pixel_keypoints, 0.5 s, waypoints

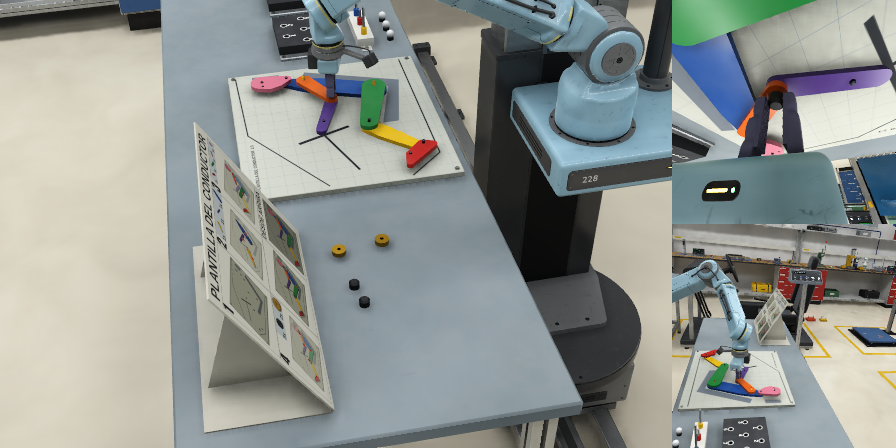R -12 -287 1936, 5 77 63, -10 64 -77, 17. Base. Camera 1061, -5 -77 -64

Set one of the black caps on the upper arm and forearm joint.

R491227501495293503493310499 B500500500
